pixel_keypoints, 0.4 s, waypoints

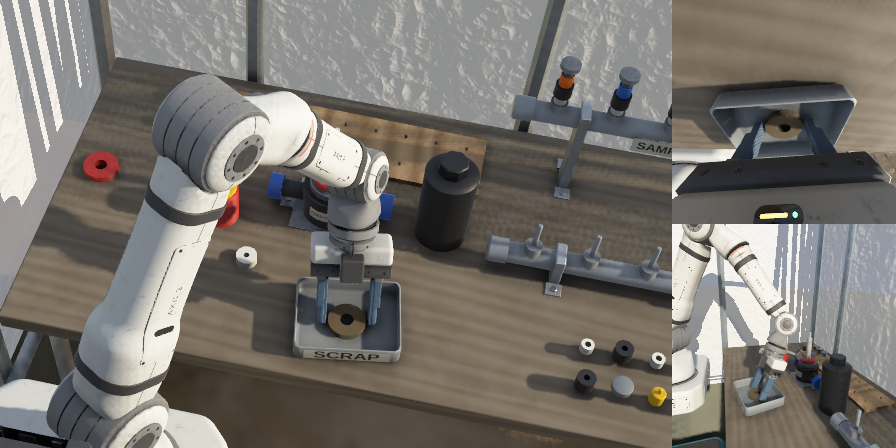R 16 127 1591, -5 88 48, 100 4 4, 60. Camera 1354, 6 -61 -79

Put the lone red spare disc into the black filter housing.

R516514494477623494544626495
